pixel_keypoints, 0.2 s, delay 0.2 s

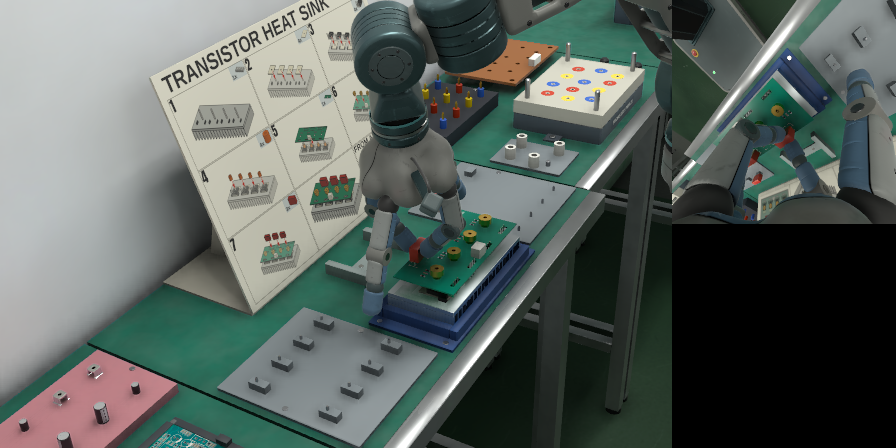R 96 21 1075, 17 74 65, -84 -24 49, 4, tips 0 -10 156, 108 0 151, 0 13 156, -99 0 155. Camera 659, -6 -85 -51

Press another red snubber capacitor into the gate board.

R568415504588538505574531503t500537467i492500504m500448441r501500500
